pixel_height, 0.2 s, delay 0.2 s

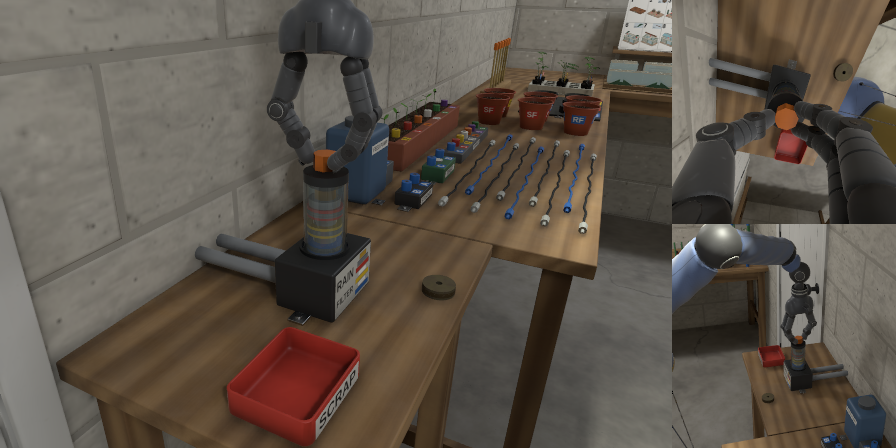R -13 183 612, -1 100 1, 96 1 -29, 21, tips 0 -22 177, 15 22 178, -15 21 177. Camera 398, 1 42 91, 100 -2 0

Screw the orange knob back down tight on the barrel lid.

R323149214499561499485t500510497i500493498m500495498
